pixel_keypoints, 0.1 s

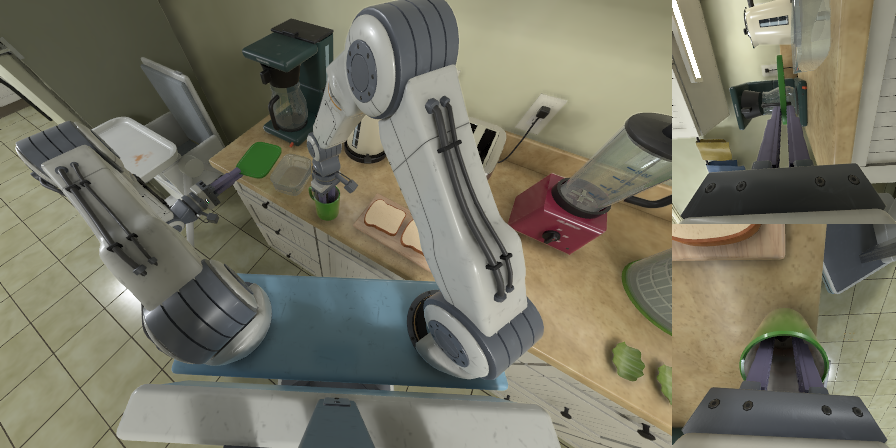R -26 -58 721, 0 51 86, -66 65 -39, 25. L -319 -164 726, 64 -66 39, 1 51 86, 8. Camera 621, 0 -51 -86

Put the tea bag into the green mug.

R489425468496458476484473470 L385466505417433489415427500
